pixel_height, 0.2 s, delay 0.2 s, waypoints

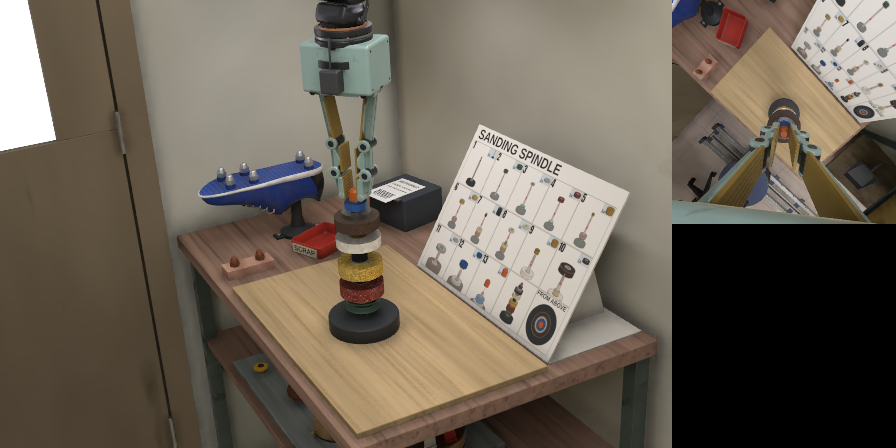R -13 579 1454, 0 100 0, 89 0 -45, 19. Camera 858, -3 41 91, 100 8 0

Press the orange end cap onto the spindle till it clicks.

R354182280500500500531
